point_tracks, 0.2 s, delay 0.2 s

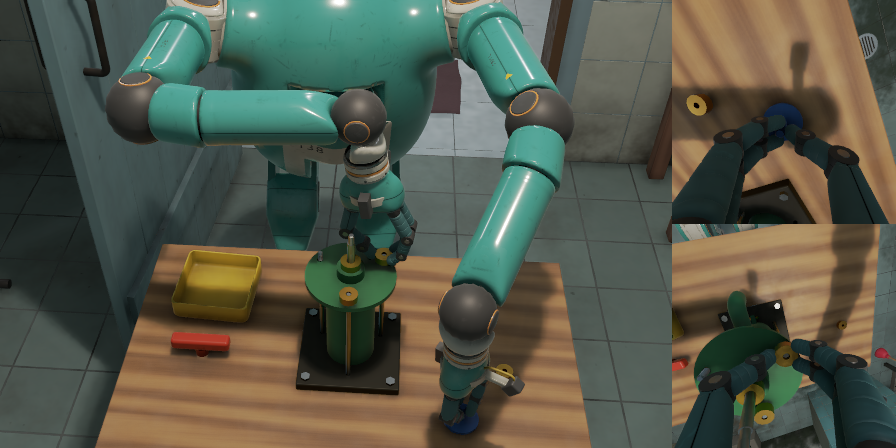R 67 40 1212, 16 75 64, 96 3 -28, 15, tips 0 -16 144, 12 16 145, -12 16 146. L 183 269 1207, 7 68 73, -56 63 -53, 0, tips 0 9 145, 12 -7 146, -12 -7 146. Base. Camera 1049, -1 -74 -67
0: (369.7, 186.1, 1.136)
1: (369.4, 249.6, 1.217)
2: (392.5, 250.6, 1.208)
3: (0.000, -0.016, 0.144)
4: (0.012, 0.016, 0.145)
5: (-0.012, 0.016, 0.146)
10: (463.6, 362.1, 1.120)
11: (457.0, 413.0, 1.202)
12: (463.6, 402.7, 1.213)
13: (0.000, 0.009, 0.145)
14: (0.012, -0.007, 0.146)
15: (-0.012, -0.007, 0.146)
base: (0.000, 0.000, 0.000)

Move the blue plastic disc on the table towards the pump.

0: (369.7, 185.0, 1.135)
1: (367.3, 248.5, 1.218)
2: (394.6, 250.0, 1.205)
3: (0.000, -0.020, 0.145)
4: (0.012, 0.019, 0.146)
5: (-0.012, 0.020, 0.146)
10: (479.9, 308.7, 1.080)
11: (471.9, 365.3, 1.162)
12: (478.6, 355.0, 1.173)
13: (0.000, 0.004, 0.143)
14: (0.012, -0.002, 0.144)
15: (-0.012, -0.003, 0.144)
